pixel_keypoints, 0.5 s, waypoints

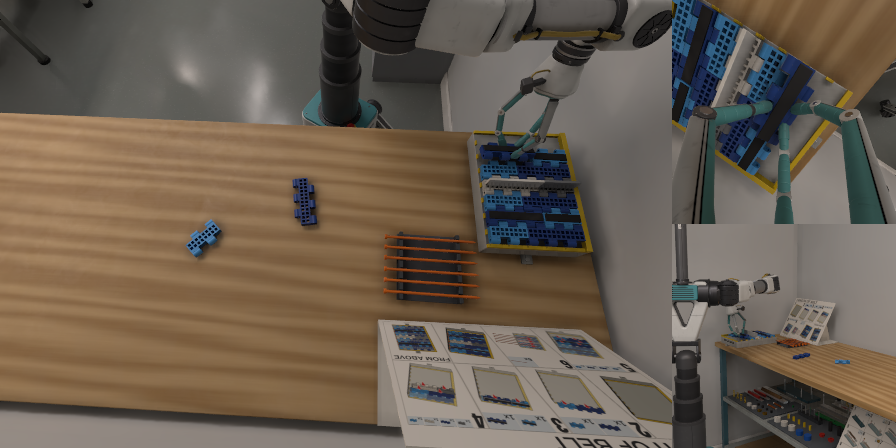R 409 -179 715, -3 58 82, 4 -81 58, 25, tips 0 -24 199, 14 8 199, -14 8 199. Base. Camera 682, 0 -34 -94

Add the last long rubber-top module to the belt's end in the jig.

R701320517674396517671383506t500504500i494496498m507497498 B500500500
